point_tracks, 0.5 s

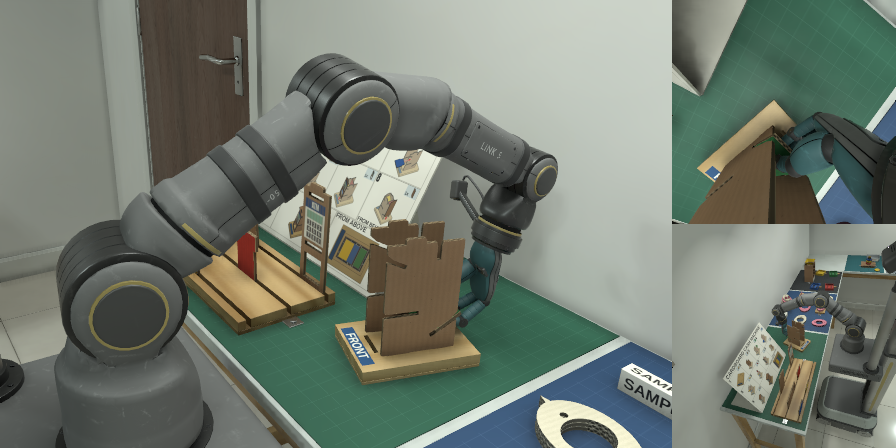R 131 117 883, -82 57 -8, 48 76 44, 0, tips 13 32 105, 19 44 105, 4 45 105. Base. Camera 473, 3 -92 -38
0: (506.2, 259.4, 0.892)
1: (430.5, 305.6, 0.878)
2: (436.8, 316.3, 0.887)
3: (0.013, 0.032, 0.105)
4: (0.019, 0.044, 0.105)
5: (0.004, 0.045, 0.105)
base: (0.000, 0.000, 0.000)

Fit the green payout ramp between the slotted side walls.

0: (499.8, 263.4, 0.892)
1: (424.0, 309.7, 0.879)
2: (430.3, 320.2, 0.888)
3: (0.014, 0.042, 0.101)
4: (0.018, 0.039, 0.103)
5: (0.004, 0.043, 0.103)
